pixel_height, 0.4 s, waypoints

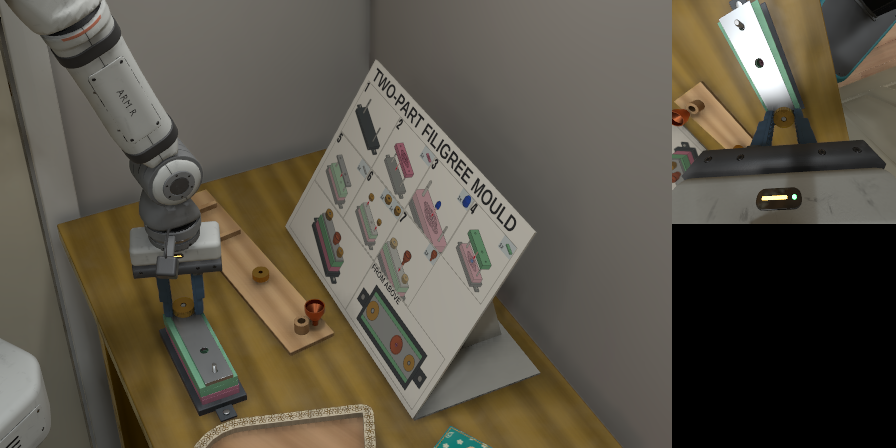R -205 1030 1056, 0 100 0, -99 0 -13, 28. Base. Camera 1093, 0 65 76, 100 0 0

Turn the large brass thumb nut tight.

R182304063500604500472 B500500500
